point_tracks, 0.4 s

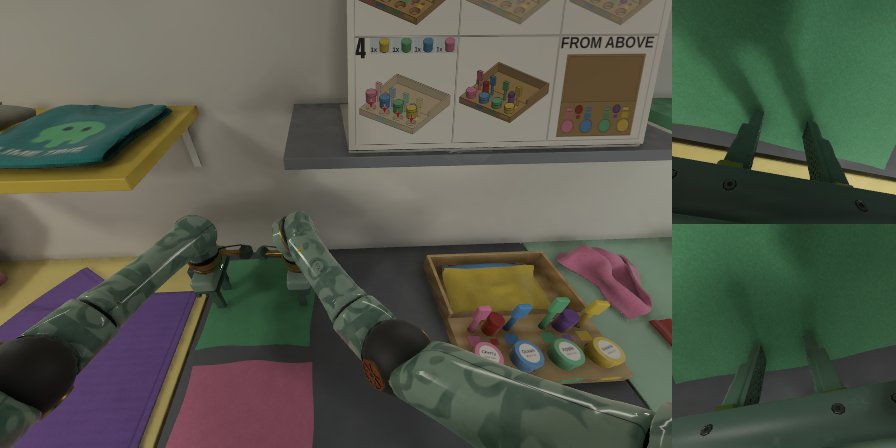R -81 173 676, 0 74 67, -5 -67 74, 39. L -280 176 673, 1 74 67, 5 67 -74, 41. Base. Head -12 42. Camera 597, 0 -74 -67
0: (298.2, 261.0, 0.596)
1: (302.1, 302.3, 0.655)
2: (303.1, 281.9, 0.698)
10: (207.3, 262.5, 0.593)
11: (219.6, 304.5, 0.650)
12: (225.9, 283.4, 0.696)
base: (0.000, 0.000, 0.000)
head: (-0.211, 0.733)

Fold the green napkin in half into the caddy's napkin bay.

0: (298.7, 262.5, 0.599)
1: (302.6, 303.3, 0.658)
2: (303.5, 283.0, 0.702)
10: (207.9, 263.9, 0.596)
11: (220.1, 304.9, 0.655)
12: (226.1, 284.9, 0.698)
